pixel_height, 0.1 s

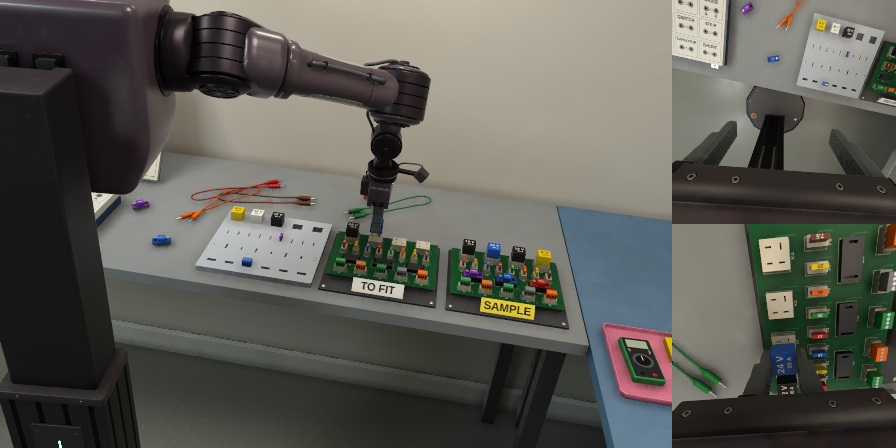R 142 769 1262, 0 100 0, -18 0 -98, 27. L -309 410 1141, 0 100 0, 100 0 -5, 110. Base. Camera 824, 3 52 85, 100 -6 0

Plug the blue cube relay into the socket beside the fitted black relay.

R376225049500500500473 L155079415 B500500500
